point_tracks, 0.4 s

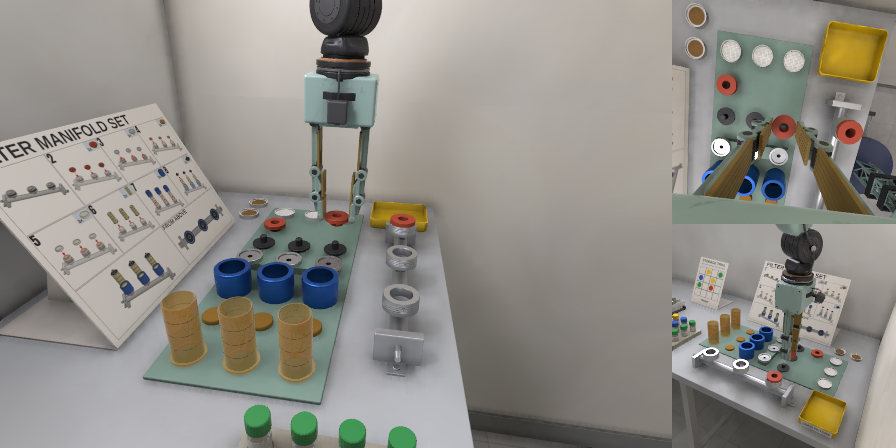R 3 -34 751, -4 90 44, 99 10 -11, 47. Camera 389, 2 -90 -43
0: (339.0, 144.1, 0.697)
1: (319.4, 203.7, 0.754)
2: (353.6, 206.8, 0.747)

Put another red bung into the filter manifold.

0: (374.7, 140.8, 0.626)
1: (352.6, 207.8, 0.681)
2: (388.2, 210.4, 0.674)
